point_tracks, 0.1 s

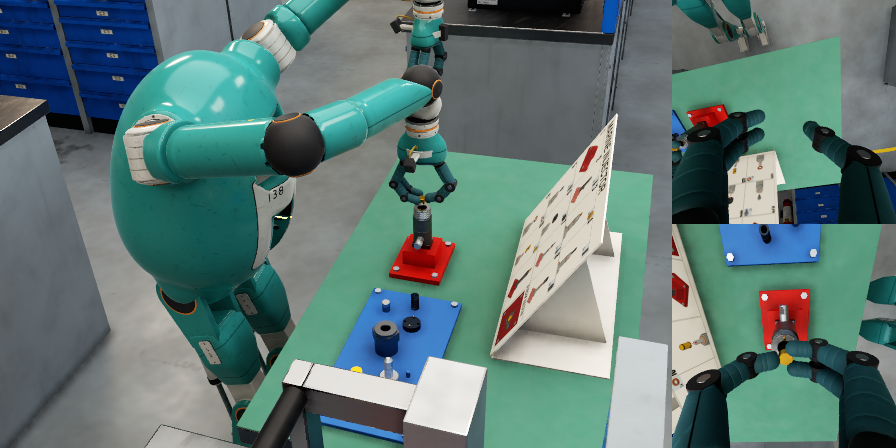R 164 -42 1490, 8 84 54, -94 -13 32, 6, tips 0 -13 129, 12 10 131, -12 10 130. L 193 -293 1655, 7 83 55, 57 -49 66, 42, tips 0 30 146, 12 -29 147, -12 -30 147. Base. Camera 1849, -7 -83 -56
0: (421.0, 143.7, 1.424)
1: (428.7, 201.3, 1.485)
2: (415.4, 199.7, 1.494)
3: (0.000, -0.013, 0.129)
4: (0.012, 0.010, 0.131)
5: (-0.012, 0.010, 0.130)
10: (427.3, 27.3, 1.588)
11: (434.8, 77.4, 1.675)
12: (420.1, 88.4, 1.634)
13: (0.000, 0.030, 0.146)
14: (0.012, -0.029, 0.147)
15: (-0.012, -0.030, 0.147)
base: (0.000, 0.000, 0.000)

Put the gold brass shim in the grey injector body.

0: (421.0, 149.5, 1.427)
1: (427.8, 206.5, 1.489)
2: (416.4, 205.2, 1.496)
3: (0.000, -0.012, 0.128)
4: (0.012, 0.009, 0.130)
5: (-0.012, 0.009, 0.130)
14: (0.012, -0.028, 0.147)
